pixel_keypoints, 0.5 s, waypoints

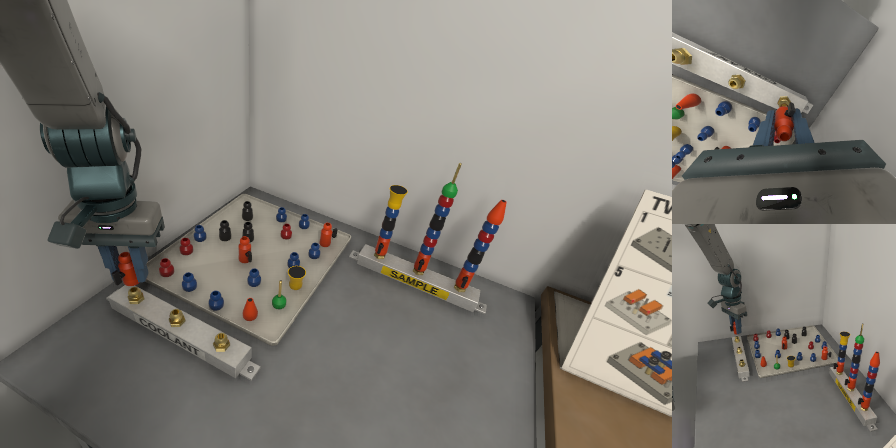R -316 74 546, -13 79 60, -99 -4 -16, 24. Base. Camera 1335, 14 -79 -60

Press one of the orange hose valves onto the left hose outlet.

R275480505302575500288574508 B500500500
